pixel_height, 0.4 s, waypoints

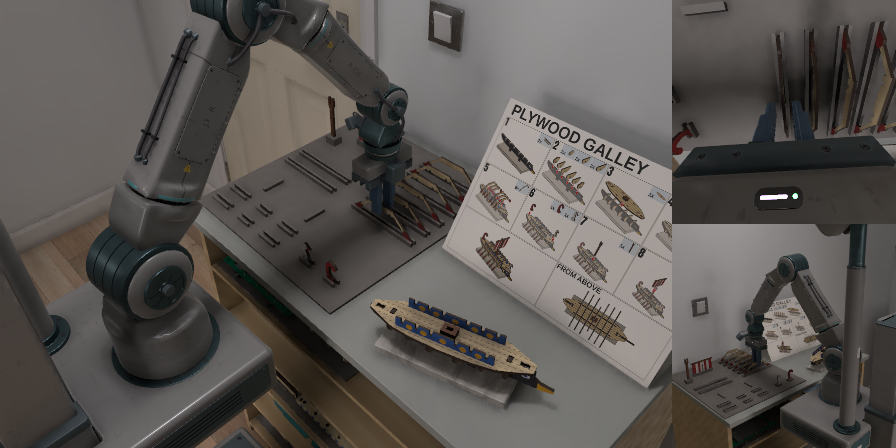R 50 780 972, 0 100 0, 76 0 65, 20. Base. Camera 840, -3 65 76, 100 5 0

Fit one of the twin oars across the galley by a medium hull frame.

R382203059500500499480 B500500500
